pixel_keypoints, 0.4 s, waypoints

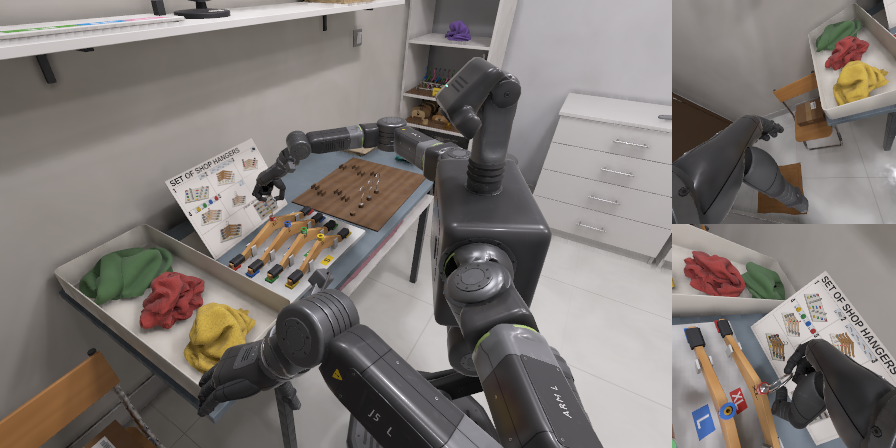R -221 -75 1231, 0 82 57, -100 2 -2, 10, tips 17 29 107, 18 65 108, 6 44 74, -10 40 66, -22 39 60. L -119 253 536, 0 82 57, 98 10 -15, 96, tips 15 12 123, 21 -106 124, 4 -106 125, -13 -107 122, -28 -104 102. Base. Camera 806, 0 -82 -57

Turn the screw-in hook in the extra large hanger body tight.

R431418500439468491431463509t501500500i500499500m500500500l501500500 L407678500 B500500500
